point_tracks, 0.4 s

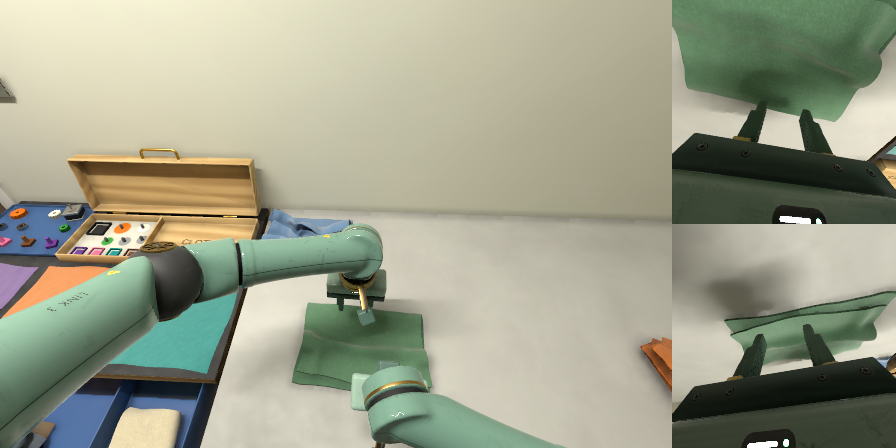R 84 293 574, 5 37 93, -100 -5 7, 52. L 40 177 692, 1 64 77, -100 -6 6, 46. Base. Head 11 43. Camera 1467, 0 -73 -68
0: (388.8, 394.3, 0.463)
1: (401.8, 387.6, 0.571)
2: (361.5, 383.9, 0.577)
10: (355.9, 276.3, 0.600)
11: (338.3, 303.3, 0.694)
12: (368.9, 305.8, 0.690)
base: (0.000, 0.000, 0.000)
head: (0.200, 0.749)

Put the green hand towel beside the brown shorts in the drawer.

0: (366.0, 404.1, 0.483)
1: (383.2, 387.8, 0.596)
2: (344.4, 383.9, 0.602)
10: (367.1, 284.7, 0.613)
11: (348.7, 308.4, 0.710)
12: (378.6, 310.9, 0.705)
